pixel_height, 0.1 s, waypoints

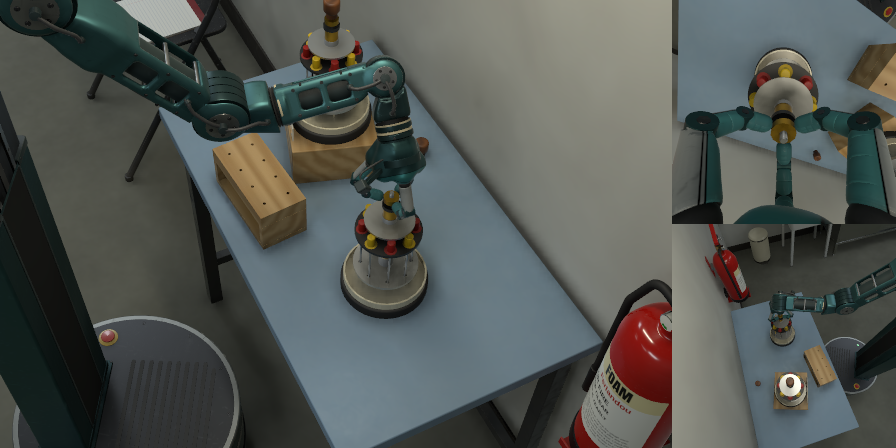R 111 1257 1038, -1 100 0, -36 0 93, 29, tips 0 -24 135, 19 11 135, -19 11 136. Base. Camera 1503, 1 79 62, 100 -1 0

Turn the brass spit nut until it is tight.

R390201245500402500493t500505501i497498502m503498501 B500500500
